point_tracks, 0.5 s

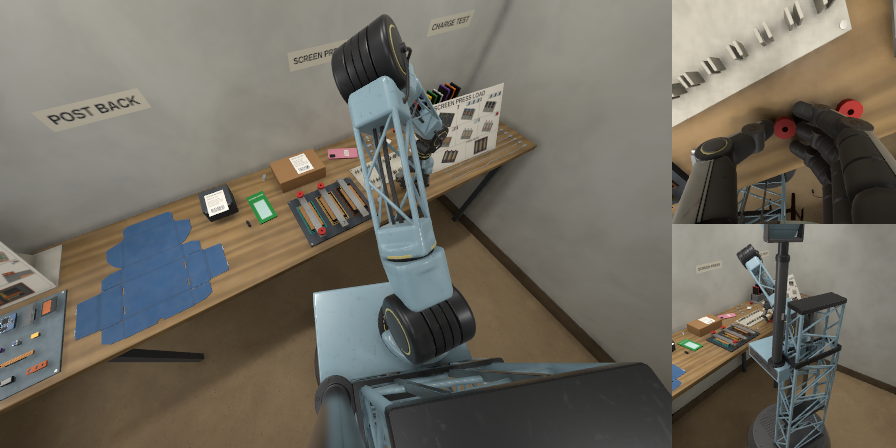R 337 -178 1027, 0 52 85, 100 1 -1, 28, tips 0 -25 176, 30 20 177, 0 26 178, -30 20 177. Base. Camera 805, 0 -53 -85
0: (416.7, 164.6, 0.924)
1: (403.3, 184.0, 1.027)
2: (413.8, 184.1, 1.026)
3: (0.000, -0.025, 0.176)
4: (0.030, 0.020, 0.177)
5: (0.000, 0.026, 0.178)
6: (-0.030, 0.020, 0.177)
base: (0.000, 0.000, 0.000)

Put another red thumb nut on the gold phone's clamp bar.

0: (409.0, 161.3, 0.860)
1: (397.6, 183.3, 0.960)
2: (404.6, 181.6, 0.965)
3: (0.000, -0.020, 0.174)
4: (0.030, 0.019, 0.177)
5: (0.000, 0.018, 0.176)
6: (-0.030, 0.019, 0.177)
